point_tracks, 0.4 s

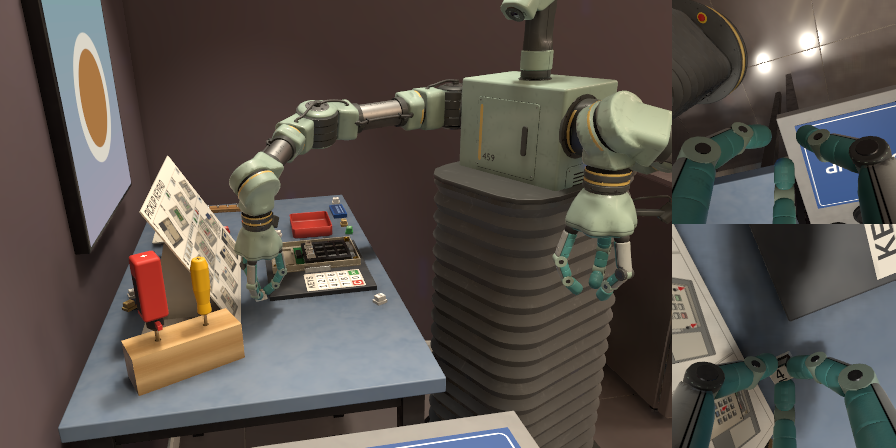R -154 136 1185, -1 89 45, 73 32 -61, 11, tips 0 -15 146, 10 6 144, -12 8 145. L 380 90 852, 3 93 36, 40 31 -86, 25, tips 0 20 147, 18 -10 147, -18 -10 147. Base. Camera 1446, -4 -94 -35
0: (257.2, 237.4, 1.131)
1: (255.5, 285.8, 1.195)
2: (265.2, 291.6, 1.176)
3: (0.000, -0.015, 0.146)
4: (0.010, 0.006, 0.144)
5: (-0.012, 0.008, 0.145)
10: (601.4, 207.6, 0.809)
11: (602.9, 290.2, 0.833)
12: (579.1, 277.8, 0.872)
13: (0.000, 0.020, 0.147)
14: (0.018, -0.010, 0.147)
15: (-0.018, -0.010, 0.147)
base: (0.000, 0.000, 0.000)

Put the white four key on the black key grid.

0: (285.5, 213.2, 1.211)
1: (279.8, 264.0, 1.256)
2: (288.5, 265.4, 1.252)
3: (0.000, -0.001, 0.139)
4: (-0.002, -0.001, 0.137)
5: (0.002, -0.004, 0.136)
10: (600.9, 206.9, 0.810)
11: (602.3, 289.3, 0.834)
12: (578.7, 277.1, 0.873)
13: (0.000, 0.021, 0.147)
15: (-0.017, -0.010, 0.147)
